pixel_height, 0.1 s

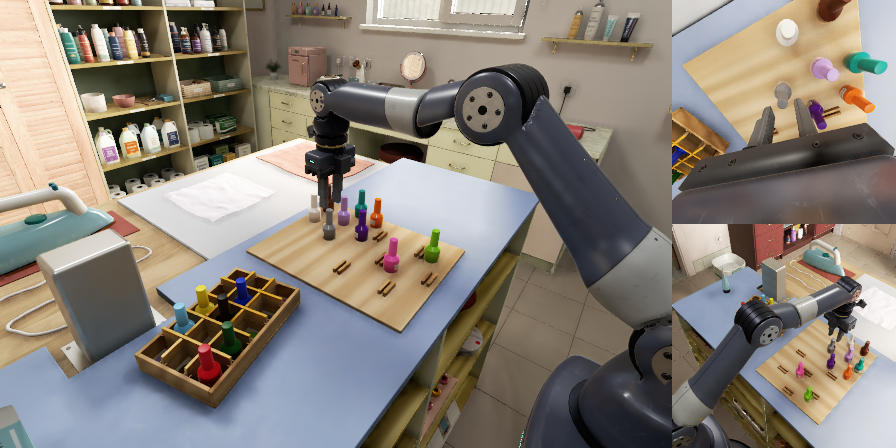R -5 382 753, 0 100 -1, 69 0 73, 30. Base. Camera 492, 1 51 86, 100 -2 0

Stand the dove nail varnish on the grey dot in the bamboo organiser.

R329199110 B500500500
